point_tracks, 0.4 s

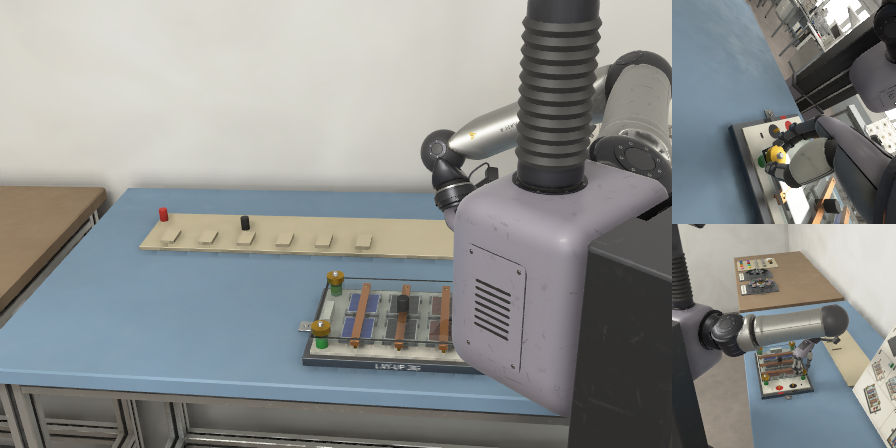R 218 84 1234, 6 90 42, 32 38 -87, 18, tips 12 23 104, 20 53 105, 6 56 105, -9 37 47. Base. Camera 694, -5 -89 -45
0: (479.5, 206.3, 1.183)
1: (472.5, 272.9, 1.250)
2: (484.5, 284.1, 1.217)
3: (0.012, 0.023, 0.104)
4: (0.020, 0.053, 0.105)
5: (0.006, 0.056, 0.105)
6: (-0.009, 0.037, 0.047)
base: (0.000, 0.000, 0.000)

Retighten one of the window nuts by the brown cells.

0: (478.8, 206.3, 1.182)
1: (474.3, 275.2, 1.243)
2: (481.1, 282.0, 1.223)
3: (0.020, 0.053, 0.090)
4: (0.018, 0.039, 0.100)
5: (0.004, 0.040, 0.098)
